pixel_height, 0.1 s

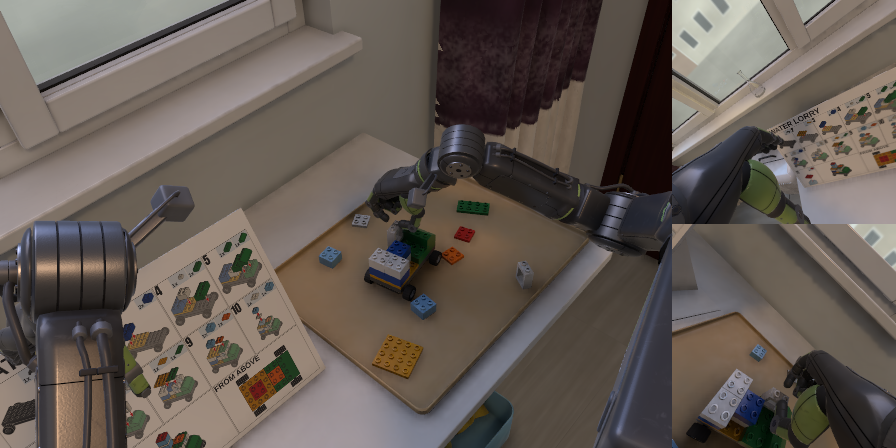R 36 735 788, -4 100 3, -82 -5 57, 9, tips 18 30 106, 18 64 108, 6 44 73, -10 40 64, -22 40 57. L -277 469 339, 0 100 0, 84 0 -54, 96, tips 15 12 123, 21 -106 124, 4 -106 125, -13 -107 122, -28 -104 102. Base. Camera 835, -6 67 74, 100 9 0

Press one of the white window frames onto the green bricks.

R394224098498500499493t500505500i501495500m500500501r500500501l501499503 L097359366 B500500500
